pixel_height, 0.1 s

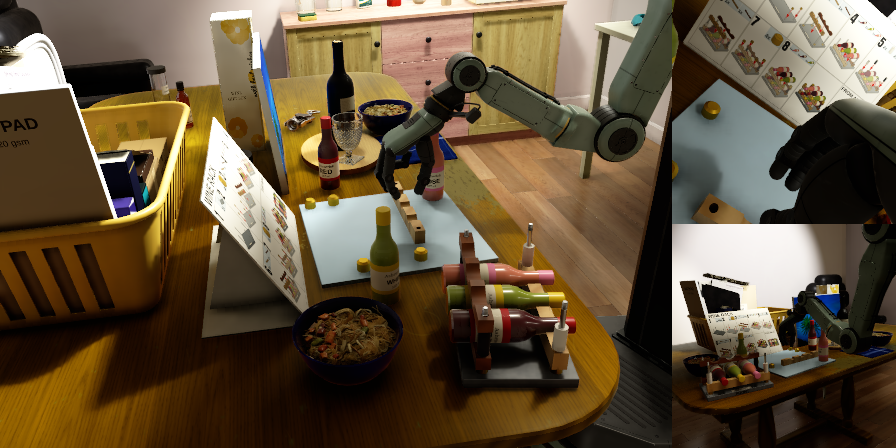R 115 550 1166, 0 100 -1, -99 0 -11, 30, tips 19 31 149, 31 80 150, 8 80 150, -13 48 79. Base. Camera 666, -3 47 88, 100 6 0

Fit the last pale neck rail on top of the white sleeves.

R402187100500498500500t500500500i500500500m500500500r500501499 B500500500
